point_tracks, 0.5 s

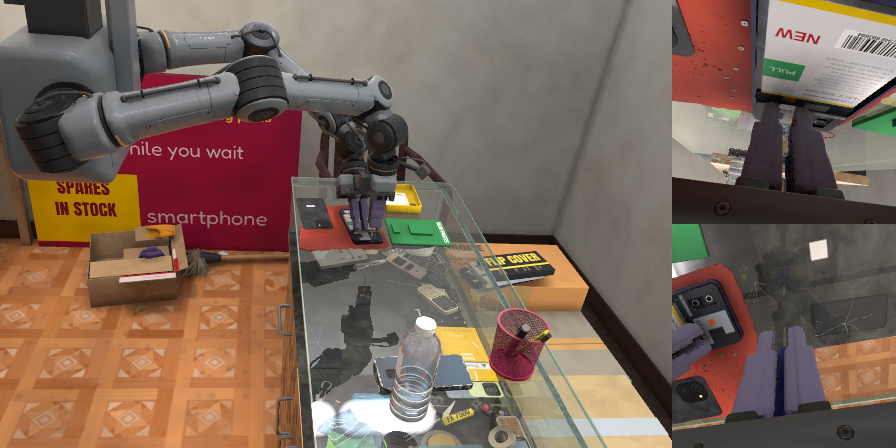R 88 -8 1356, -9 86 49, 10 50 -86, 9. L 60 2 1477, 9 97 -21, 97 -4 25, 10. Base. Camera 1723, 9 -86 -50
0: (381.0, 170.6, 1.297)
1: (373.3, 216.1, 1.369)
2: (375.3, 222.6, 1.344)
10: (354.6, 176.7, 1.502)
11: (365.4, 223.6, 1.481)
12: (353.5, 224.1, 1.474)
base: (0.000, 0.000, 0.000)

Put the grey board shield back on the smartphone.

0: (381.0, 170.6, 1.297)
1: (373.5, 217.1, 1.365)
2: (375.0, 221.5, 1.348)
10: (354.6, 177.4, 1.504)
11: (364.8, 224.4, 1.482)
12: (354.0, 224.8, 1.475)
